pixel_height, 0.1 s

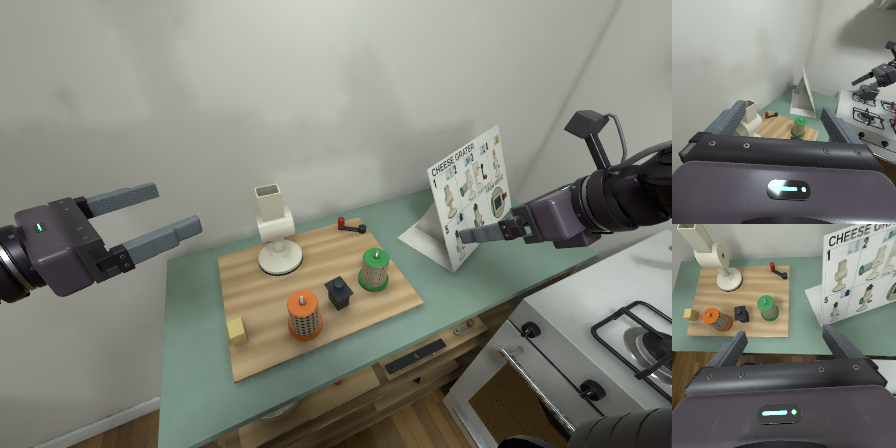R 248 275 314, -32 75 58, 88 1 48, 110. L -213 208 266, 65 12 75, 76 -4 -65, 110. Base. Camera 598, 0 66 75, 100 0 0

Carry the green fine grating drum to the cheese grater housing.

R478222307494501503482 L170215375485493484492 B500500500
